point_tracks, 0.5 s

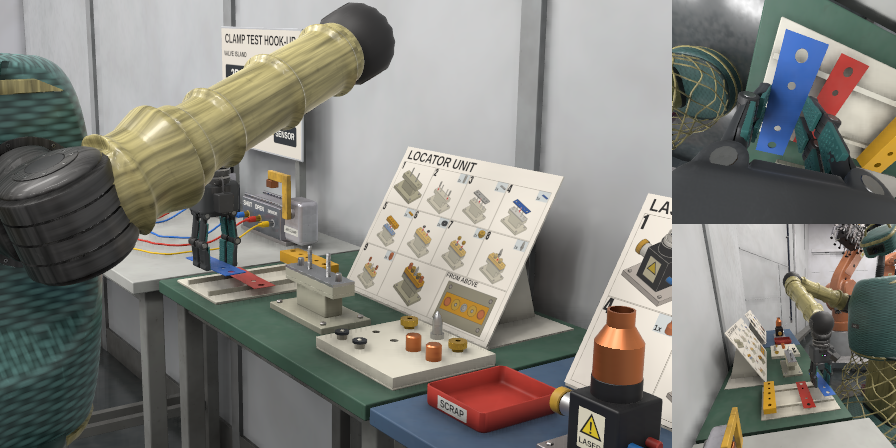R -229 63 1843, -1 98 21, 82 -12 57, 43. Camera 520, 0 -98 -21
0: (212.7, 193.9, 1.817)
1: (199.0, 258.5, 1.825)
2: (228.7, 254.0, 1.861)

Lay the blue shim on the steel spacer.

0: (246.0, 159.2, 1.749)
1: (234.0, 226.1, 1.760)
2: (259.7, 222.7, 1.789)
